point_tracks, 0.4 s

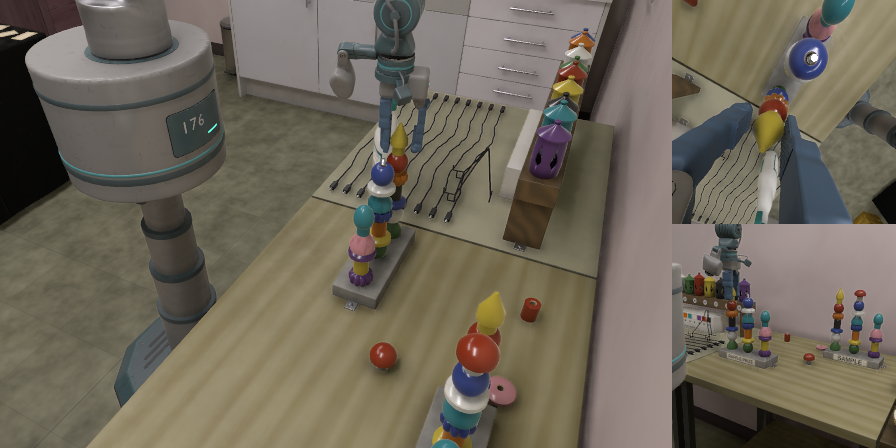R 102 -153 968, 0 78 63, -98 -12 15, 40. Base. Camera 731, 0 -78 -62
0: (393.2, 82.7, 0.893)
1: (404.5, 144.2, 0.964)
2: (373.1, 141.2, 0.973)
base: (0.000, 0.000, 0.000)

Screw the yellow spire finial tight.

0: (396.8, 87.1, 0.880)
1: (403.1, 142.5, 0.970)
2: (380.2, 152.8, 0.941)
